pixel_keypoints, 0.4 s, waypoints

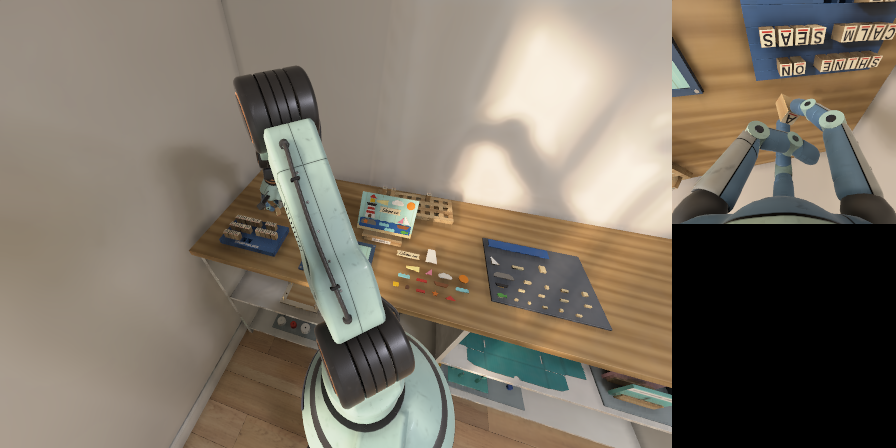R -214 -62 901, -13 53 84, -65 -69 33, 26, tips 0 28 102, 16 8 150, -15 7 150. Base. Head -73 46. Camera 728, 0 -70 -72

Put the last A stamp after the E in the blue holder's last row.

R403457450410495454402490439t500500499i495499498m505499498 E500500
